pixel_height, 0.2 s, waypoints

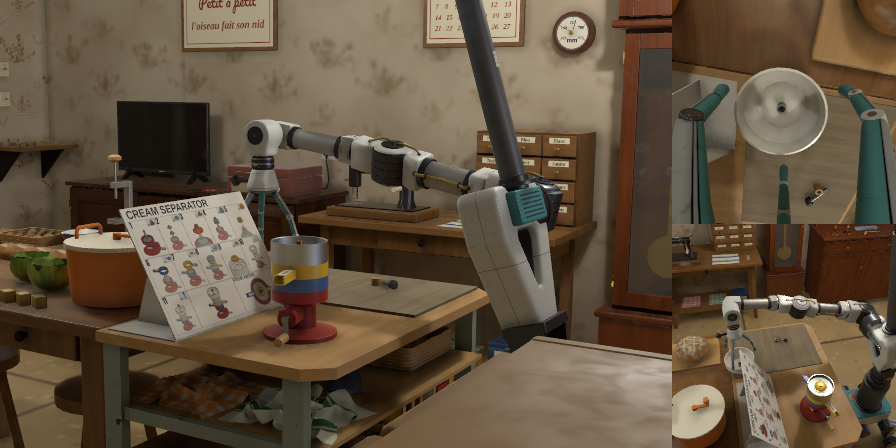R -186 417 2429, 0 100 0, 78 0 62, 175, tips 0 -97 199, 83 48 200, -84 48 200. Base. Camera 526, 0 14 99, 100 -1 0

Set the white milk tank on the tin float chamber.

R263246108500501500500i500499500m500500500 B500500500
